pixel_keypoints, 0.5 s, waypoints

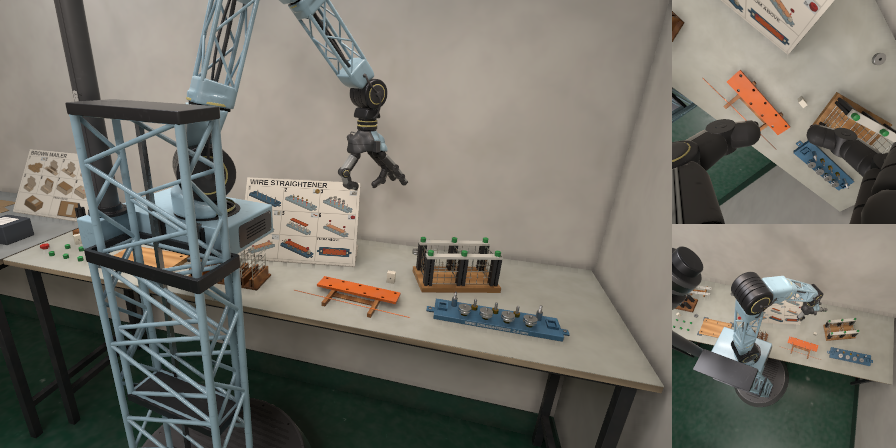R 90 -112 1253, -1 93 36, 89 -16 43, 48, tips 0 -37 157, 30 125 157, 0 34 160, -30 124 157. Base. Camera 653, 2 -93 -36

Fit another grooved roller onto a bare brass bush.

R479377577467430587490430563t500500500i500500500m500500500r500500501 B500500500
